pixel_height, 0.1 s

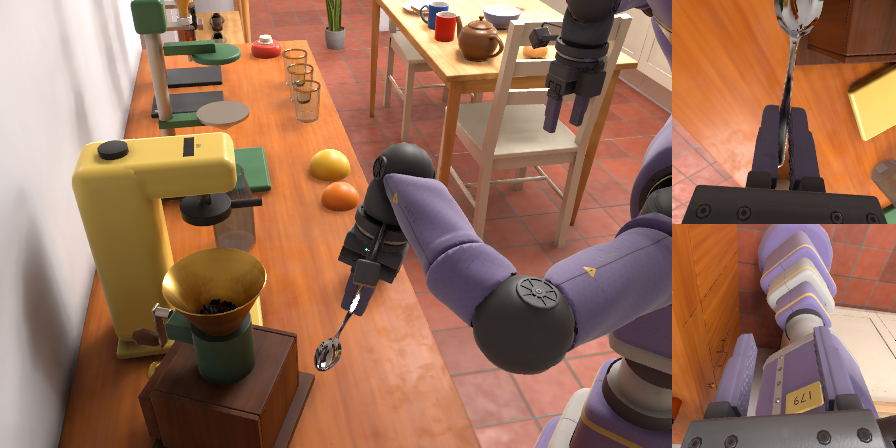R 344 406 830, 0 100 0, 90 0 43, 41. L 25 510 544, -28 95 -15, -90 -21 38, 7. Camera 665, 0 59 81, 100 0 0

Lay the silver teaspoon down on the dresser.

R563119259500500500500 L353321115488493491493
